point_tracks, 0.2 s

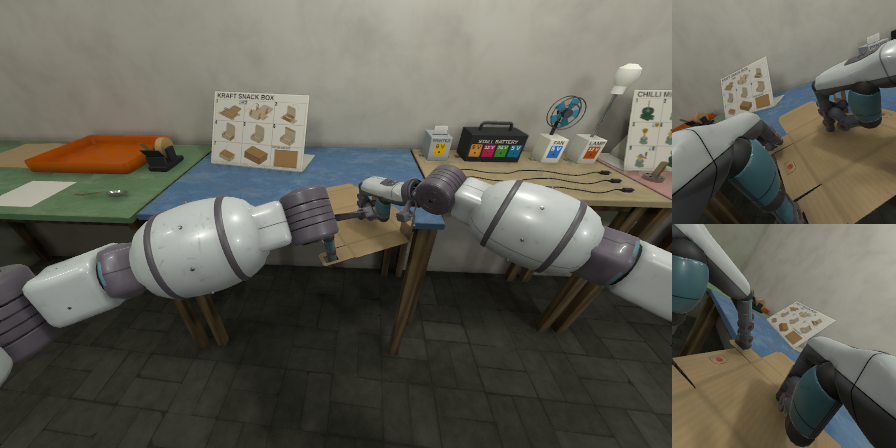R 79 -27 756, -26 55 79, -60 -73 32, 0, tips 30 54 100, 26 59 153, 8 54 93. L -30 29 676, 12 61 79, 29 74 -61, 119, tips 22 14 152, 30 -130 153, 6 -131 154. Base. Head -2 36. Camera 1238, 0 -81 -59
0: (378.7, 185.9, 0.661)
1: (364.6, 216.2, 0.753)
2: (360.2, 211.2, 0.759)
3: (0.030, 0.054, 0.100)
4: (0.026, 0.059, 0.153)
5: (0.008, 0.054, 0.093)
10: (314.8, 203.4, 0.582)
11: (330.7, 256.4, 0.634)
12: (316.6, 215.1, 0.719)
13: (0.022, 0.014, 0.152)
14: (0.030, -0.130, 0.153)
15: (0.006, -0.131, 0.154)
base: (0.000, 0.000, 0.000)
head: (-0.042, 0.628)

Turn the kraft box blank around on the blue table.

0: (380.4, 185.3, 0.669)
1: (364.8, 216.5, 0.757)
2: (359.8, 211.9, 0.762)
3: (0.030, 0.054, 0.099)
4: (0.026, 0.060, 0.154)
5: (0.008, 0.054, 0.094)
10: (327.9, 209.1, 0.568)
11: (346.0, 261.1, 0.623)
12: (323.3, 220.3, 0.704)
13: (0.022, 0.016, 0.151)
15: (0.006, -0.130, 0.155)
